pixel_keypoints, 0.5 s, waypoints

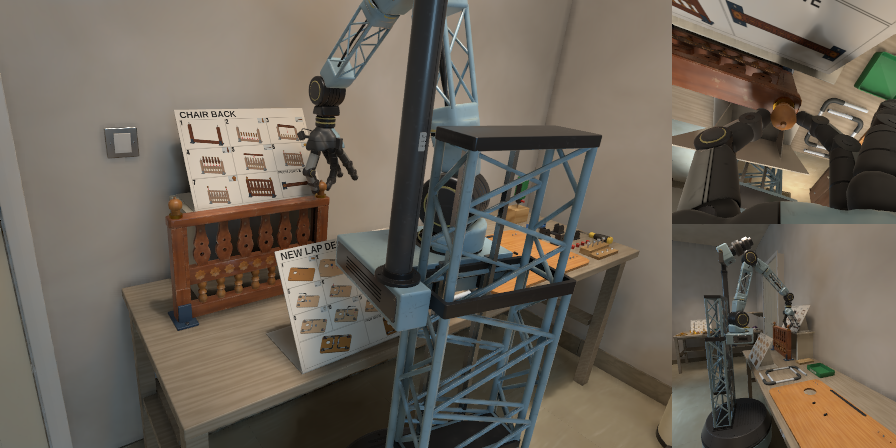R -43 -121 1384, -6 94 34, 64 -22 73, 32, tips 0 -30 176, 30 122 159, 0 26 178, -30 125 157. Base. Camera 1469, 6 -93 -35

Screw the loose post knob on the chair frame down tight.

R487382500482441507490439494t500521492i500488509m500468487r500486511 B500500500
